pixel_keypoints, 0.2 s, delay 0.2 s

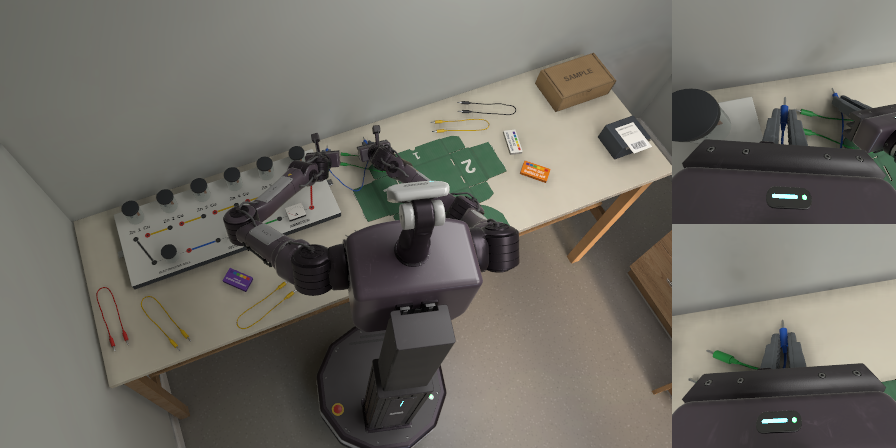R 113 -289 2095, -21 -36 91, 96 -25 13, 11. L -33 -247 2006, 11 -35 93, 99 -7 -14, 10. Base. Camera 2612, 0 -45 -89

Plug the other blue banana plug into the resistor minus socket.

R540379473528369475533367474 L484406499492392499486394499 B500500500
